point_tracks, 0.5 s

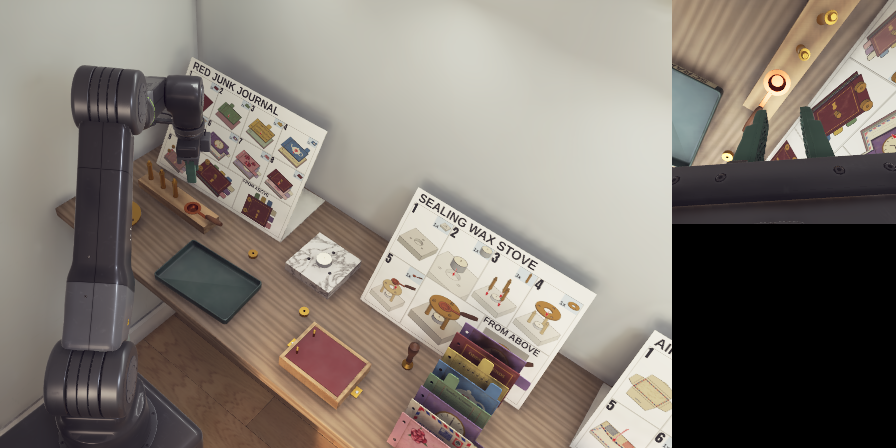R -338 -123 1522, -10 67 73, -4 -74 67, 32. Base. Camera 1218, 12 -67 -73
0: (188.4, 131.3, 1.434)
1: (190.5, 178.4, 1.505)
2: (193.0, 163.5, 1.539)
base: (0.000, 0.000, 0.000)

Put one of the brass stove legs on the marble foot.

0: (169.1, 132.5, 1.466)
1: (171.4, 178.4, 1.537)
2: (173.9, 163.7, 1.571)
